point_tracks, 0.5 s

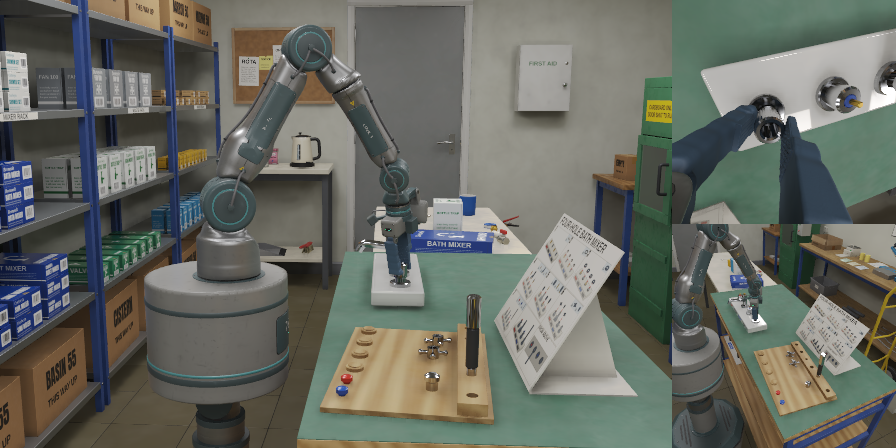R 178 108 1893, 13 93 36, 53 -37 77, 34. Base. Camera 528, 0 -98 -17
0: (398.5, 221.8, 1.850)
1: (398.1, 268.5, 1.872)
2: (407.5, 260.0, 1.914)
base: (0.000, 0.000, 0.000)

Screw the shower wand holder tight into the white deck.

0: (395.9, 222.0, 1.852)
1: (397.6, 268.1, 1.876)
2: (412.0, 262.2, 1.893)
